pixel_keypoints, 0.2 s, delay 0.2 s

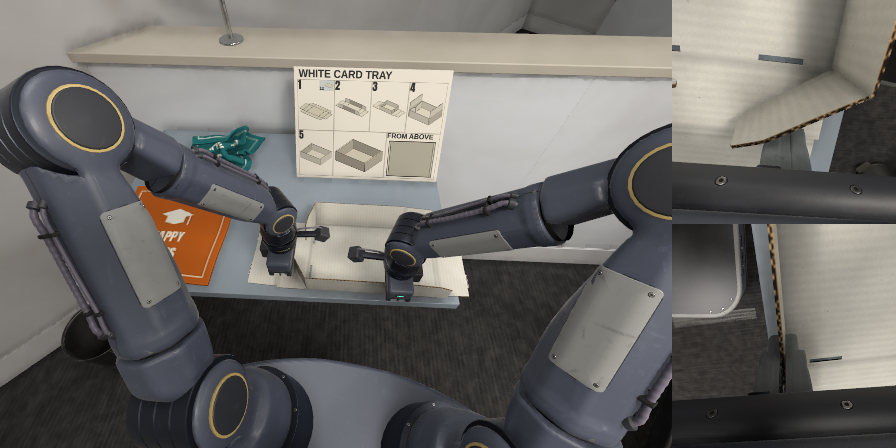R 123 142 700, 0 53 85, 6 -85 53, 2. L -113 107 747, 0 59 81, -5 81 -59, 0. Base. Camera 694, 0 -59 -81

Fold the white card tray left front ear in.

R563560501554598503553588498 L464516514467563512468552512
